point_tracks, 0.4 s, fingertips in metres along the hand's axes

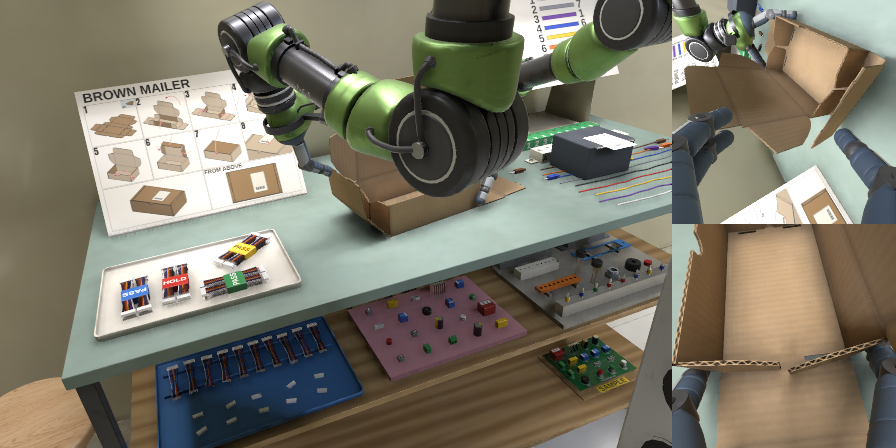R 253 -81 1007, -52 84 14, -43 -40 81, 126, tips 0 -77 143, 12 74 146, -12 86 140. L 0 -148 834, 60 18 78, -32 95 3, 95, tips 0 57 145, 12 -56 147, -12 -55 146. Base. Camera 443, -8 -88 -47
0: (488.8, 134.5, 0.990)
1: (479.6, 196.6, 0.948)
2: (435.3, 173.1, 1.066)
3 thumb: (0.000, -0.077, 0.143)
4 index: (0.012, 0.074, 0.146)
5 middle: (-0.012, 0.086, 0.140)
10: (287.8, 112.9, 0.740)
11: (324.1, 169.3, 0.836)
12: (345.6, 105.8, 0.832)
13 thumb: (0.000, 0.057, 0.145)
14 index: (0.012, -0.056, 0.147)
15 middle: (-0.012, -0.055, 0.146)
base: (0.000, 0.000, 0.000)

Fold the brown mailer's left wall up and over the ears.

0: (488.8, 134.6, 0.990)
1: (479.4, 196.6, 0.948)
2: (435.5, 173.3, 1.066)
3 thumb: (0.000, -0.071, 0.146)
4 index: (0.012, 0.064, 0.149)
5 middle: (-0.012, 0.086, 0.139)
10: (280.3, 174.8, 0.770)
11: (323.9, 211.4, 0.870)
12: (336.8, 148.1, 0.850)
15 middle: (-0.012, -0.056, 0.147)
